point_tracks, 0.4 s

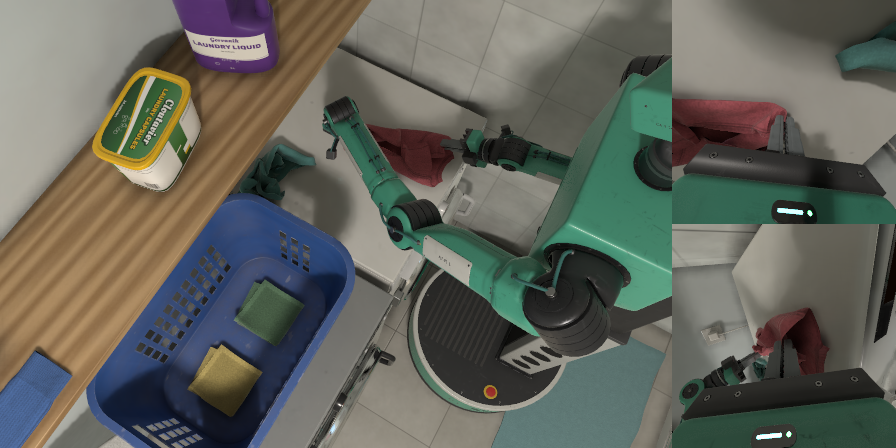R 318 -230 1540, -73 -22 65, 46 55 70, 2. L 29 -239 1557, 8 19 98, -86 -48 16, 3. Base. Camera 1403, -2 -36 -93
0: (482.6, 148.7, 1.462)
1: (443.7, 140.9, 1.532)
2: (446.2, 145.9, 1.547)
10: (342.3, 125.8, 1.439)
11: (341.4, 139.3, 1.559)
12: (348.3, 142.9, 1.555)
base: (0.000, 0.000, 0.000)

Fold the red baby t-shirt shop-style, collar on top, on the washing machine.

0: (485.7, 144.6, 1.456)
1: (446.5, 136.9, 1.526)
2: (448.6, 141.4, 1.540)
10: (342.2, 125.7, 1.439)
11: (341.9, 139.6, 1.558)
12: (347.8, 142.6, 1.555)
